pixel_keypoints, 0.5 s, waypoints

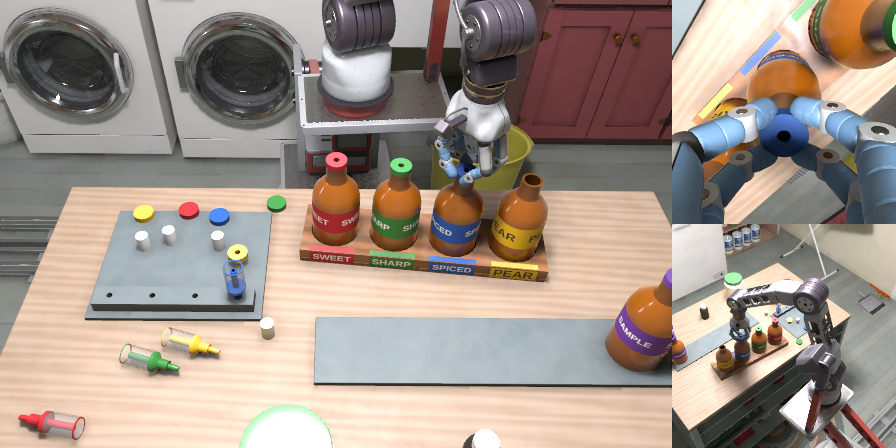R 211 -86 996, -1 68 73, -66 -55 51, 8, tips 19 -12 144, 18 12 145, -18 12 144, -18 -13 145. Base. Camera 862, 1 -68 -73

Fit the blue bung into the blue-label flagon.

R642333503636430502621415504t500498500i500501500m500501500r500499500 B500500500
